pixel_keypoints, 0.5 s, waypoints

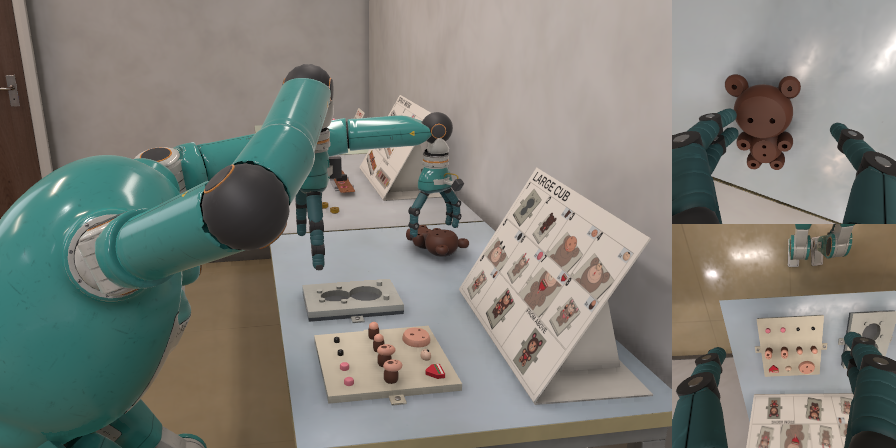R -36 28 1027, 2 95 32, -14 -32 94, 126, tips 0 -75 146, 12 74 147, -12 74 147. L 232 4 1575, 2 94 33, -82 20 -53, 104, tips 0 61 146, 12 -60 147, -12 -60 147. Base. Camera 596, -2 -95 -32

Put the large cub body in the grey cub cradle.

R474413500 L598428502576508501617491504t500500500i500499500m500499500 B500500500
